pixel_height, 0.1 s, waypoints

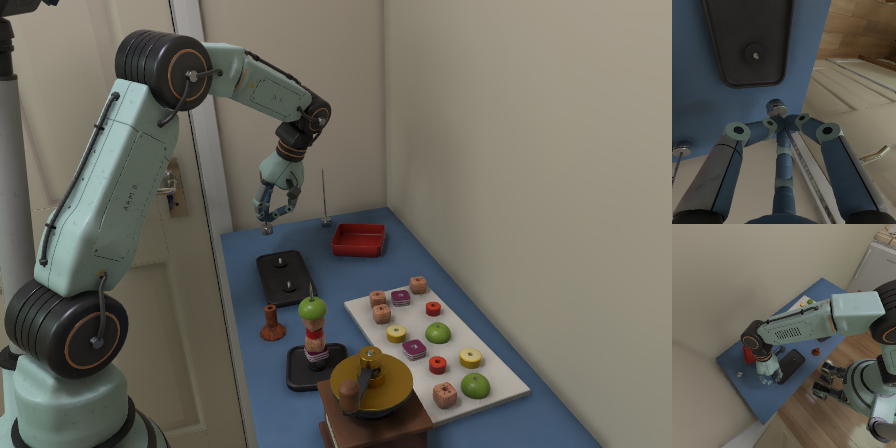R -177 498 1080, -42 91 8, -89 -42 17, 0, tips 0 -8 146, 8 4 147, -7 4 146. Base. Camera 605, -2 44 90, 100 5 0

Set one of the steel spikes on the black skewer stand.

R267214116500458500499t500505498i493496496m506497496 B500500500
